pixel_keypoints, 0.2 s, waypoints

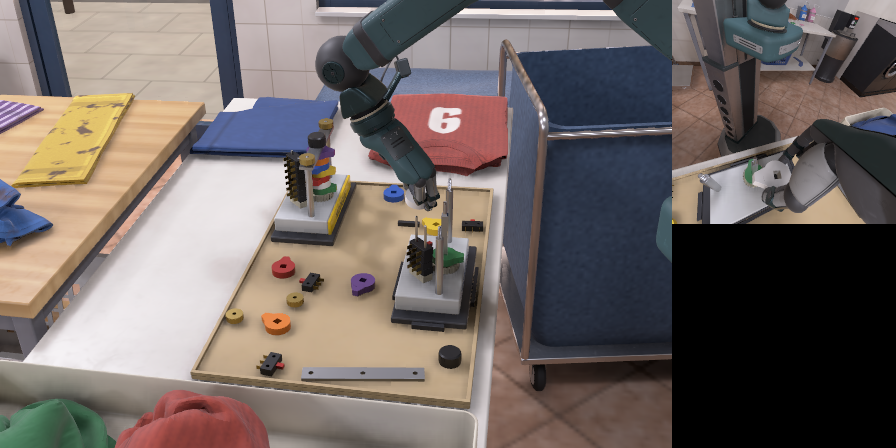R 126 -43 1253, 22 55 80, 52 63 -58, 23, tips 15 18 125, 15 67 125, 7 45 63. Base. Camera 805, -5 -86 -52

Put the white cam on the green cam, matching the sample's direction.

R590357519595442504609453510t501513498i501488497m500500500 B500500500
